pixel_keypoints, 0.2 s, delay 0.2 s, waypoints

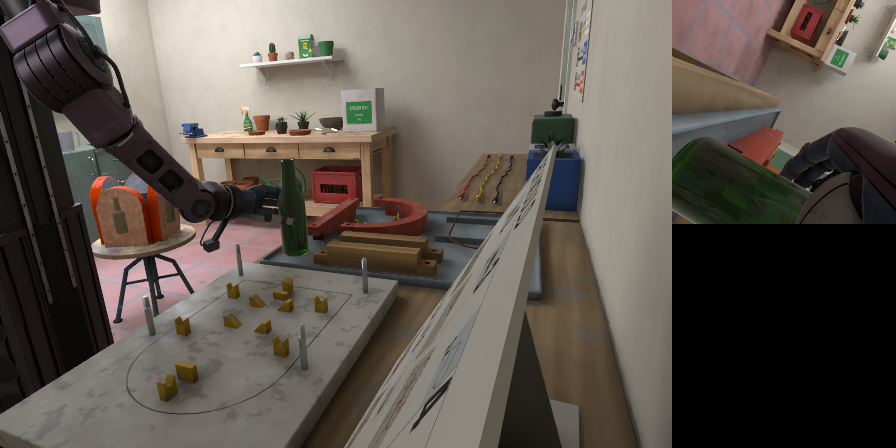R -92 -14 876, 95 24 17, -10 -28 95, 48, tips 13 8 105, 17 68 105, 3 69 105, -11 69 102, -23 66 91. Base. Camera 321, -6 -95 -29

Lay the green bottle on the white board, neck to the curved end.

R395465502454494508454482493t500510499i500494500m500497500r500499500l500498500
